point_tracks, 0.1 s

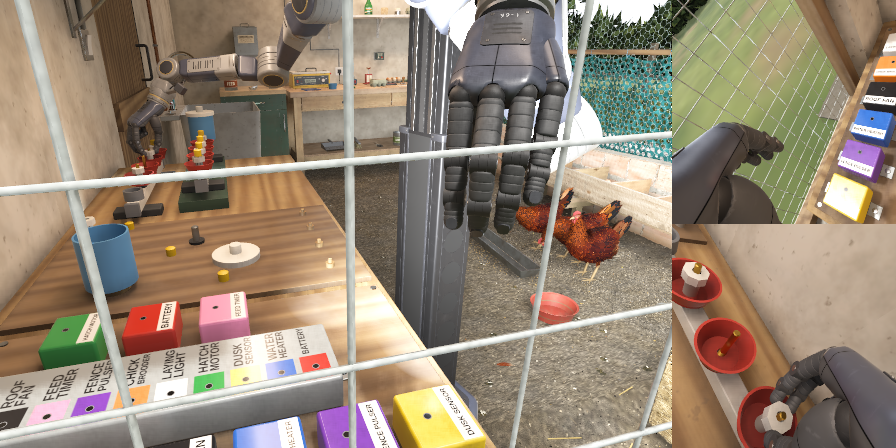R -547 -216 1277, 3 92 38, -72 28 -63, 22, tips 15 28 124, 25 66 125, 6 66 124, -10 42 56, -22 42 51. L 111 -28 357, 2 93 38, 37 -36 86, 96, tips 15 12 123, 21 -106 124, 4 -106 125, -13 -107 122, -28 -104 102. Base. Camera 1221, -2 -93 -38
0: (140.0, 107.1, 1.231)
1: (155.2, 147.9, 1.290)
2: (140.9, 150.4, 1.263)
3: (0.015, 0.028, 0.124)
4: (0.025, 0.066, 0.125)
5: (0.006, 0.066, 0.124)
6: (-0.010, 0.042, 0.056)
7: (-0.022, 0.042, 0.051)
10: (486.1, 28.6, 0.312)
11: (477.4, 170.8, 0.407)
12: (461.7, 212.8, 0.308)
13: (0.015, 0.012, 0.123)
14: (0.021, -0.106, 0.124)
15: (0.004, -0.106, 0.125)
16: (-0.013, -0.107, 0.122)
17: (-0.028, -0.104, 0.102)
base: (0.000, 0.000, 0.000)

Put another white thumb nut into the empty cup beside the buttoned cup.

0: (139.8, 107.8, 1.230)
1: (152.8, 149.4, 1.280)
2: (142.8, 150.3, 1.271)
3: (0.016, 0.040, 0.121)
4: (0.024, 0.060, 0.124)
5: (0.005, 0.062, 0.123)
6: (-0.010, 0.043, 0.056)
7: (-0.021, 0.041, 0.052)
10: (485.8, 28.3, 0.312)
11: (477.2, 170.6, 0.407)
12: (461.5, 212.5, 0.308)
